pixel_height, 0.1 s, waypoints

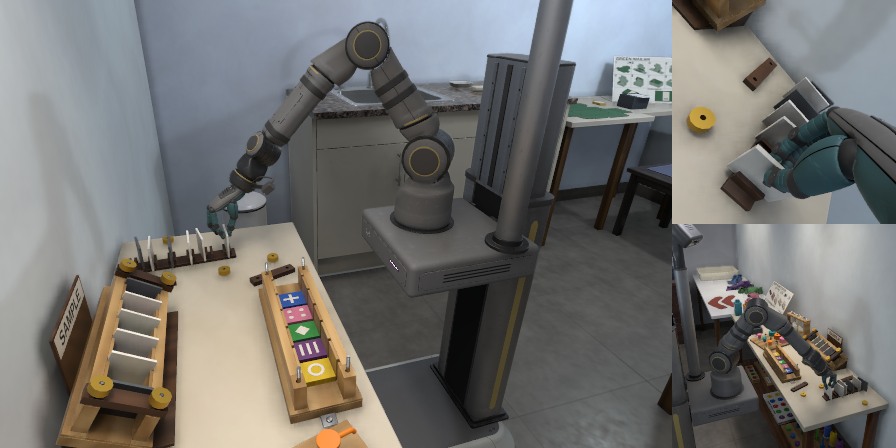R -255 478 915, 0 100 0, -94 0 -34, 0, tips 13 33 105, 20 46 105, 6 47 105. Base. Camera 540, 0 44 90, 100 -1 0

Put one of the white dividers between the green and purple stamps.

R225217110500487500499t502520490i497490496m499492496 B499500500
